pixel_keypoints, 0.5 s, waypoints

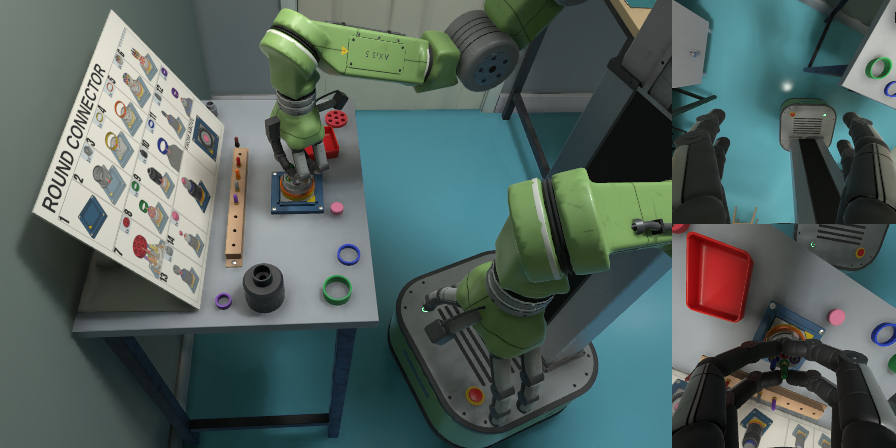R -66 -96 910, -4 59 81, 54 69 -48, 0, tips 18 -9 130, 18 6 130, -18 9 131, -18 -9 131. L 163 148 608, -4 58 81, -40 -75 52, 126, tips 18 74 147, 18 -74 147, -18 -74 147, -18 74 147. Base. Camera 749, 4 -58 -81

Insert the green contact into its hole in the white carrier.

R460340499457407503467425496t500495501i500509501m500506500r500495500 L669617500606611500672774499 B500500500
